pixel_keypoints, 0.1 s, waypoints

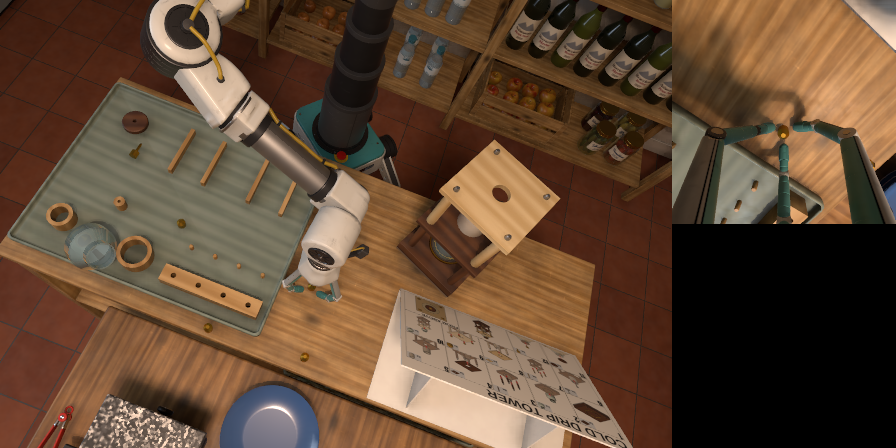R -53 134 1055, -15 38 91, -22 89 -41, 32, tips 0 -22 199, 20 11 200, -19 11 200. Base. Camera 1037, 15 -38 -91

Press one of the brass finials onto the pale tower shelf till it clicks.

R481566501479572502472610500t500500500i500500500m500500500 B500500500
